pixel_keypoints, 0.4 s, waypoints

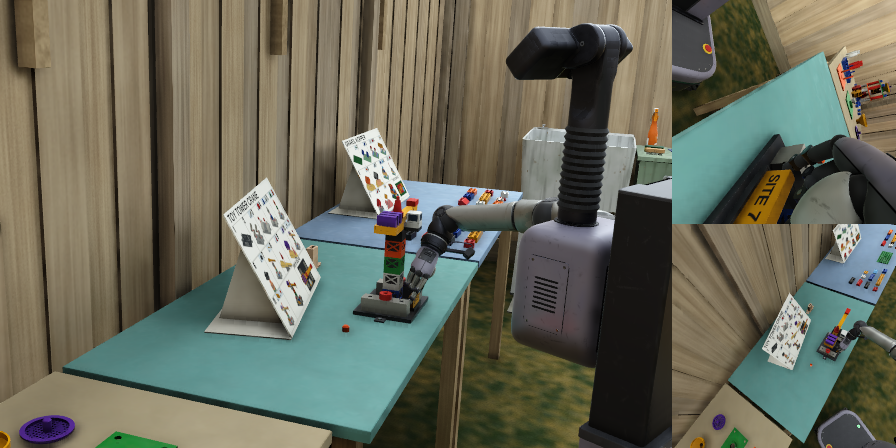R 187 170 1845, -34 88 33, -34 22 -92, 46, tips 12 0 105, 13 80 106, 5 36 62, -8 34 55. Base. Camera 651, 4 -97 -25

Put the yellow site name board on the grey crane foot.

R596540500581597504573612497t501488496i500502500m500500500r500500500 B500500500
